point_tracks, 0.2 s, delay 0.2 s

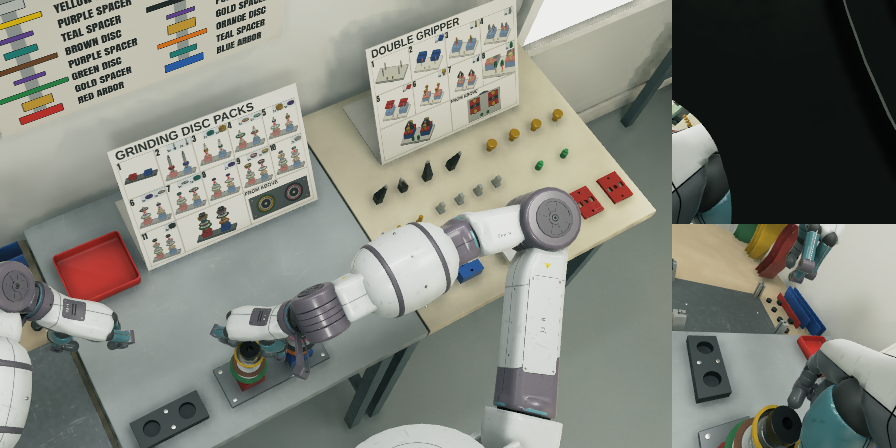R -164 238 1595, -10 47 88, -95 -29 5, 27, tips 24 25 133, 25 91 135, 8 54 92. L -436 220 1500, -12 48 87, -99 3 -15, 29, tips 24 -24 133, 25 -92 135, 9 -54 92. Base. Camera 1676, 11 -48 -87
0: (250.0, 324.2, 1.490)
1: (261.2, 350.8, 1.594)
2: (237.8, 343.3, 1.596)
3: (0.024, 0.025, 0.133)
4: (0.025, 0.091, 0.135)
5: (0.008, 0.054, 0.092)
10: (83.0, 320.3, 1.395)
11: (78.9, 346.0, 1.496)
12: (106.9, 344.5, 1.503)
13: (0.024, -0.024, 0.133)
14: (0.025, -0.092, 0.135)
15: (0.009, -0.054, 0.092)
base: (0.000, 0.000, 0.000)

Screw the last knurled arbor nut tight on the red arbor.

0: (249.2, 323.8, 1.491)
1: (259.7, 344.1, 1.601)
2: (236.1, 351.0, 1.589)
4: (0.024, 0.091, 0.135)
5: (0.008, 0.055, 0.092)
10: (82.9, 320.3, 1.395)
11: (78.8, 346.1, 1.496)
12: (106.7, 344.6, 1.504)
13: (0.025, -0.025, 0.133)
